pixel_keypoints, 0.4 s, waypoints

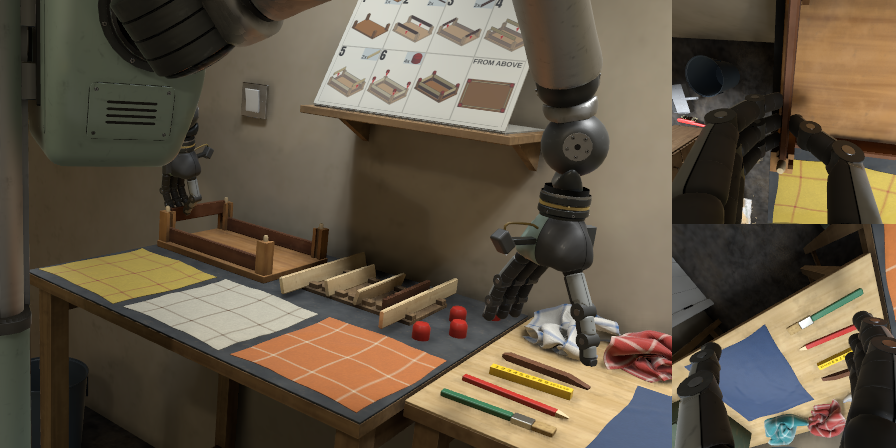R 260 131 882, -9 97 24, -47 -25 85, 126, tips 0 -75 145, 23 74 147, 0 74 147, -23 74 147. L -363 -41 1669, -8 89 45, 77 33 -54, 2, tips 0 12 144, 23 -9 146, 0 -8 146, -23 -8 146. Base. Camera 480, 9 -97 -24

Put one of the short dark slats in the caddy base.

R720517500749688500665623500 L346410501349481502345478500t500481491i500509496m500511495r500511495 B500500500
